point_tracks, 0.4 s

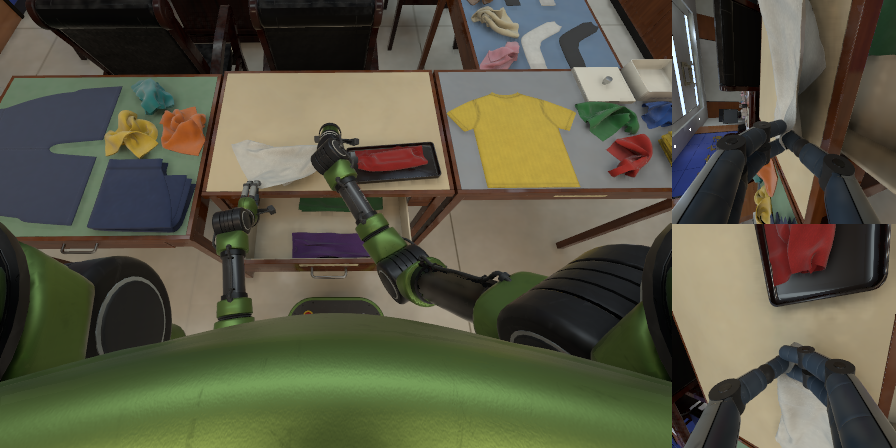R -17 -258 917, 0 -8 100, 0 100 8, 0, tips 0 -4 143, 12 4 144, -12 8 146. L -265 -122 894, 0 -75 66, 0 66 75, 0, tips 0 5 147, 12 -6 148, -12 -4 148. Base. Head 0 69. Camera 1638, 0 -36 -93
0: (329.2, 138.1, 0.797)
1: (330.0, 143.5, 0.916)
2: (330.1, 149.5, 0.917)
3: (0.000, -0.004, 0.143)
4: (0.012, 0.004, 0.144)
5: (-0.012, 0.008, 0.146)
10: (246.6, 212.2, 0.815)
11: (255.1, 188.2, 0.902)
12: (253.7, 183.6, 0.887)
13: (0.000, 0.005, 0.147)
14: (0.012, -0.006, 0.148)
15: (-0.012, -0.004, 0.148)
base: (0.000, 0.000, 0.000)
head: (0.000, 1.198)

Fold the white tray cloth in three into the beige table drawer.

0: (330.6, 129.4, 0.743)
1: (331.1, 137.9, 0.863)
2: (331.1, 144.5, 0.863)
3: (0.000, 0.003, 0.140)
4: (0.012, 0.000, 0.142)
5: (-0.012, 0.000, 0.142)
10: (237.7, 200.4, 0.767)
11: (247.4, 176.1, 0.853)
12: (245.7, 170.9, 0.838)
13: (0.000, -0.011, 0.139)
14: (0.012, 0.008, 0.142)
15: (-0.012, 0.008, 0.142)
